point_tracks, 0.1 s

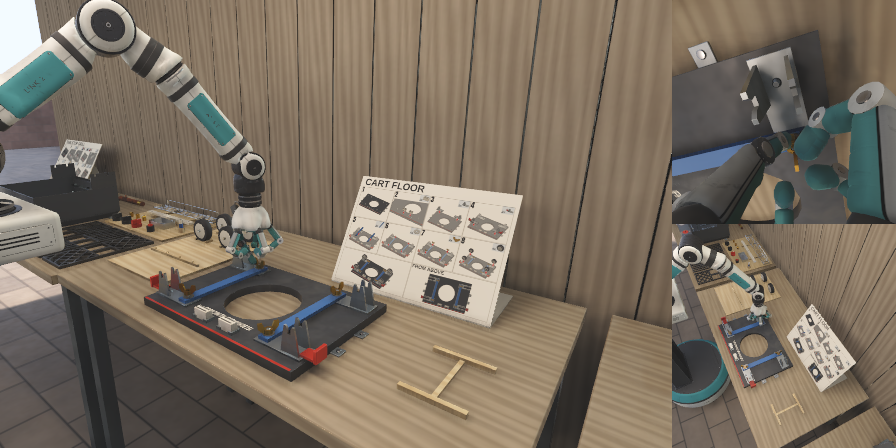R -223 95 1133, -1 96 27, 96 9 -28, 21, tips 0 2 145, 26 -8 108, 16 22 109, -16 22 108, -26 -8 109. Base. Camera 464, 1 -96 -28
0: (249.8, 215.1, 1.101)
1: (244.9, 257.5, 1.139)
2: (258.8, 259.2, 1.127)
3: (0.000, 0.002, 0.145)
4: (0.026, -0.008, 0.108)
5: (0.016, 0.022, 0.109)
6: (-0.016, 0.022, 0.108)
7: (-0.026, -0.008, 0.109)
base: (0.000, 0.000, 0.000)

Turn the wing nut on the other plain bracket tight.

0: (253.3, 214.0, 1.110)
1: (248.5, 256.1, 1.148)
2: (262.3, 257.8, 1.137)
3: (0.000, -0.001, 0.147)
4: (0.026, -0.009, 0.108)
5: (0.016, 0.022, 0.108)
7: (-0.025, -0.008, 0.109)
